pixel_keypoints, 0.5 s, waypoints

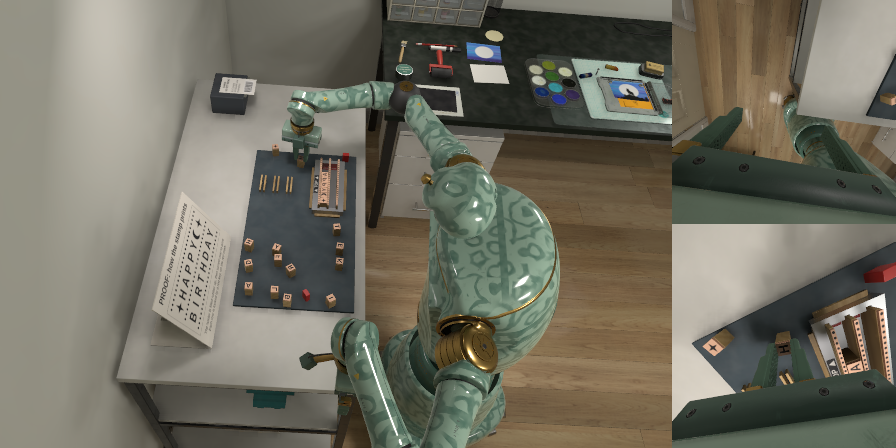R -108 -209 1752, -7 59 80, 97 23 -9, 19. L 20 333 1192, -7 59 81, 11 -80 59, 110. Base. Camera 2165, 7 -59 -80

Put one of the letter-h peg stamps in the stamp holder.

R466342481462385482468387482 L514701500 B500501500
